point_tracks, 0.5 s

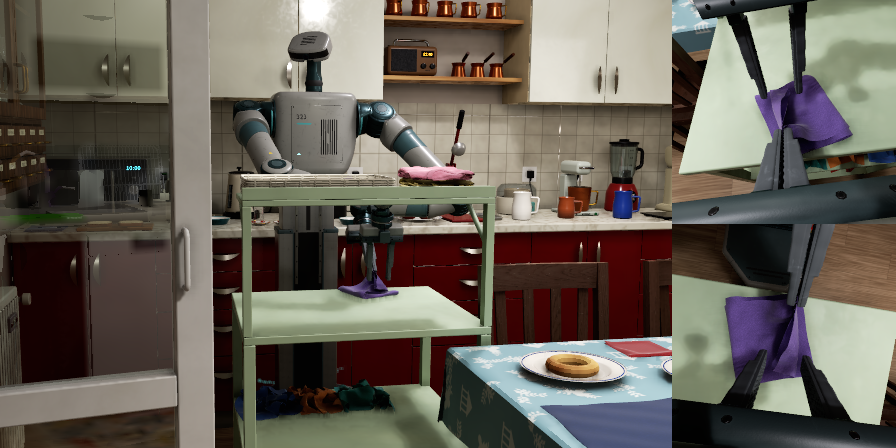R 133 163 2358, -4 96 29, 98 -2 20, 50. L 118 148 2451, 13 82 -56, -98 2 -20, 2. Base. Camera 1301, 1 -99 -12
0: (379.9, 238.6, 2.324)
1: (366.8, 275.5, 2.351)
2: (388.4, 274.8, 2.365)
10: (365.7, 238.1, 2.518)
11: (368.0, 268.8, 2.449)
12: (374.7, 268.6, 2.453)
base: (0.000, 0.000, 0.000)

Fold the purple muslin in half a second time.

0: (379.8, 245.3, 2.325)
1: (366.7, 282.1, 2.353)
2: (388.4, 281.4, 2.367)
10: (366.2, 237.6, 2.518)
11: (368.9, 268.3, 2.448)
12: (374.8, 268.1, 2.452)
